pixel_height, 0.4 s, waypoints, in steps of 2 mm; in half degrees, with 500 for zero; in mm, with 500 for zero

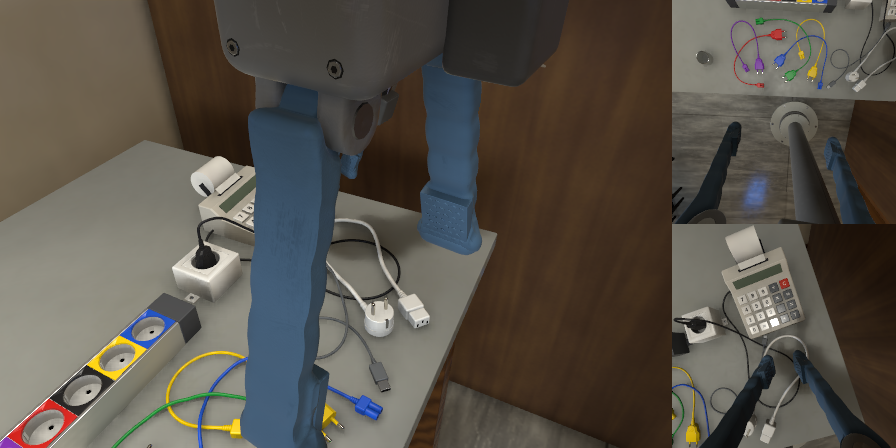R -8 368 614, -24 96 16, 60 2 80, 28. L 15 162 152, 0 100 0, 58 0 82, 124. Camera 1273, -2 60 80, 100 3 0

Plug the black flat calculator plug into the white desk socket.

R359194423482510474499 L381308556
